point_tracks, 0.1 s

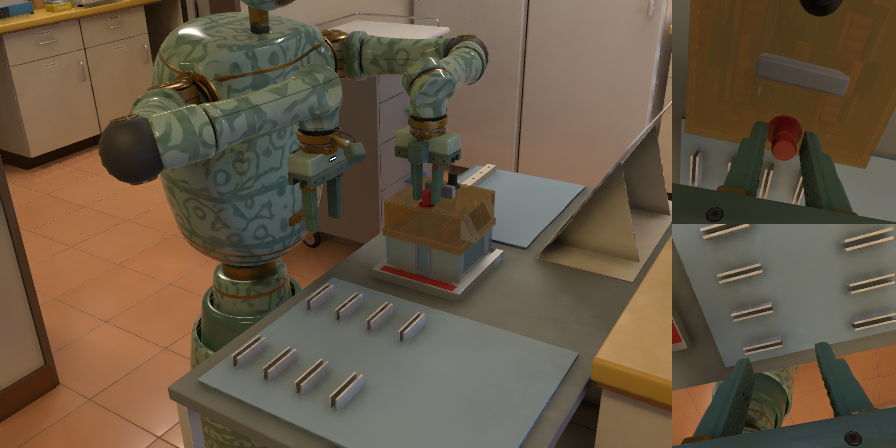R -20 -11 1197, 4 90 43, -58 37 -72, 51. L 168 -54 1352, 4 90 42, 82 22 -54, 28. Base. Camera 725, -5 -90 -43
0: (318.7, 147.1, 1.145)
1: (335.0, 208.5, 1.223)
2: (309.5, 224.2, 1.171)
10: (426.7, 132.1, 1.301)
11: (437.3, 196.6, 1.339)
12: (414.6, 191.6, 1.364)
base: (0.000, 0.000, 0.000)

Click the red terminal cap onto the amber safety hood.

0: (318.9, 147.2, 1.146)
1: (335.1, 208.6, 1.223)
2: (309.6, 224.3, 1.172)
10: (426.8, 128.9, 1.298)
11: (437.4, 193.5, 1.336)
12: (414.6, 188.6, 1.362)
